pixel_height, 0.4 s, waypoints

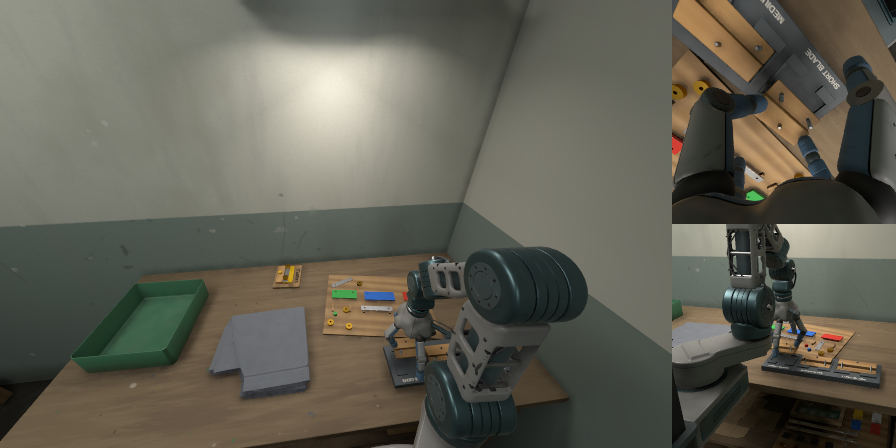R 227 690 412, 0 100 1, -99 0 -10, 62, tips 0 -41 157, 98 0 155, 0 41 157, -98 0 155. Base. Camera 772, 0 52 85, 100 0 0

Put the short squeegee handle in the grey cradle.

R408349067500500500485t500513496i500500500m500478493r500500500 B500500500
